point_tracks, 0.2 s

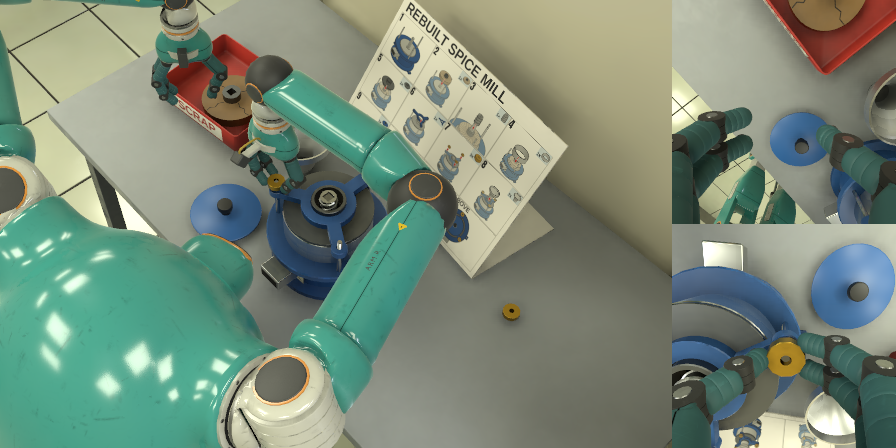R -97 -72 1522, -1 57 82, -76 -54 37, 20, tips 0 -19 145, 12 18 146, -12 18 146. L -248 -227 1591, -1 56 83, 100 -5 5, 49, tips 0 34 145, 12 -32 147, -12 -32 146. Base. Camera 1382, 1 -57 -82
0: (272.6, 131.4, 1.424)
1: (284.9, 185.6, 1.515)
2: (266.8, 172.7, 1.530)
3: (0.000, -0.019, 0.145)
4: (0.012, 0.018, 0.146)
5: (-0.012, 0.018, 0.146)
10: (182.2, 40.0, 1.492)
11: (210.9, 90.0, 1.592)
12: (170.8, 91.7, 1.589)
13: (0.000, 0.034, 0.145)
14: (0.012, -0.032, 0.147)
15: (-0.012, -0.032, 0.146)
base: (0.000, 0.000, 0.000)

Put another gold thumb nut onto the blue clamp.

0: (272.0, 131.0, 1.425)
1: (277.7, 184.5, 1.516)
2: (272.5, 173.0, 1.530)
3: (0.000, -0.006, 0.140)
4: (0.012, 0.009, 0.143)
5: (-0.012, 0.010, 0.143)
10: (182.1, 40.1, 1.492)
11: (211.0, 90.0, 1.593)
12: (170.6, 91.8, 1.590)
14: (0.012, -0.032, 0.146)
